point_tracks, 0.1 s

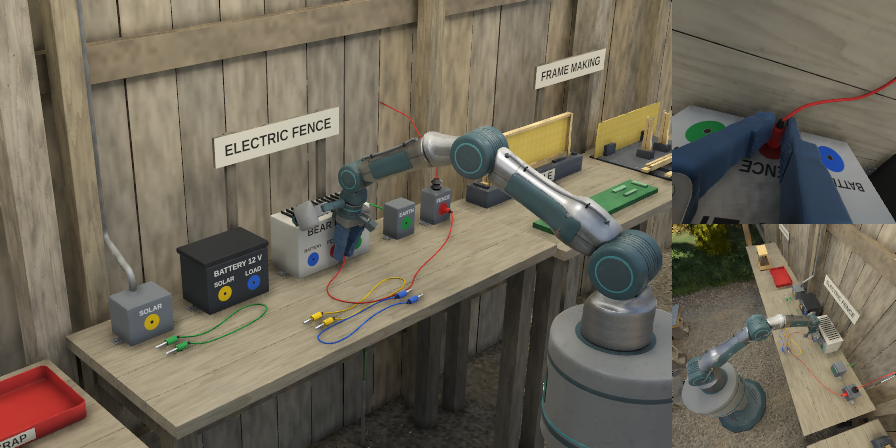R 10 84 2459, -18 84 51, -74 23 -63, 13. Base. Camera 1111, 0 -92 -40
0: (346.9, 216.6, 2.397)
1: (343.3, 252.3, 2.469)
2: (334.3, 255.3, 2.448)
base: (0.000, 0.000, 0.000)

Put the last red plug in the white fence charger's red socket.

0: (344.9, 215.3, 2.403)
1: (339.1, 251.2, 2.472)
2: (333.6, 253.0, 2.460)
